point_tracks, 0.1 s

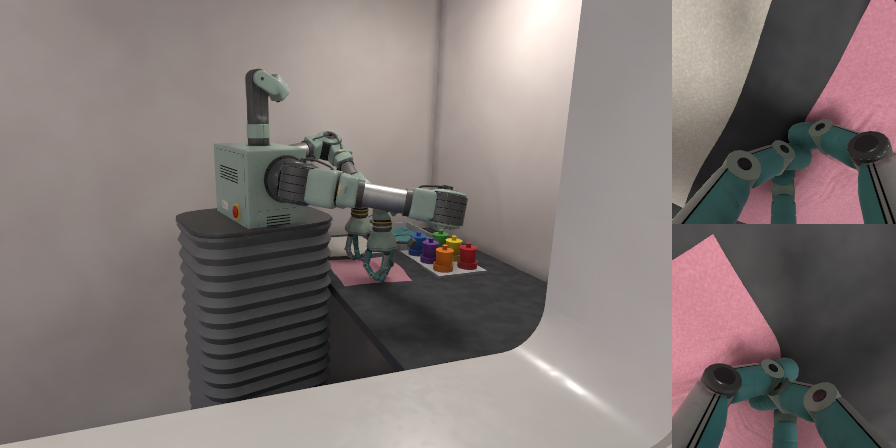R 142 166 1424, 2 99 16, -72 13 -69, 11, tips 0 3 141, -23 -7 130, -11 7 139. L 74 112 1642, -4 94 34, 96 13 -25, 12, tips 0 13 144, -13 7 138, -13 -8 144. Base. Camera 1396, 1 -97 -24
0: (381.2, 238.9, 1.405)
1: (384.6, 276.4, 1.434)
2: (378.1, 278.5, 1.413)
3: (0.000, 0.003, 0.141)
4: (-0.023, -0.007, 0.130)
5: (-0.011, 0.007, 0.139)
10: (358.0, 222.8, 1.601)
11: (360.5, 255.5, 1.638)
12: (351.6, 254.2, 1.646)
13: (0.000, 0.013, 0.144)
14: (-0.013, 0.007, 0.138)
15: (-0.013, -0.008, 0.144)
base: (0.000, 0.000, 0.000)

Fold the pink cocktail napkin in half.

0: (381.2, 238.9, 1.405)
1: (384.8, 276.4, 1.435)
2: (377.7, 278.6, 1.412)
3: (0.000, 0.016, 0.134)
4: (-0.021, -0.012, 0.130)
5: (-0.004, 0.002, 0.136)
10: (358.0, 222.9, 1.601)
11: (358.9, 255.3, 1.639)
12: (353.3, 254.5, 1.644)
13: (0.000, 0.005, 0.147)
14: (0.000, 0.000, 0.147)
15: (-0.014, -0.008, 0.147)
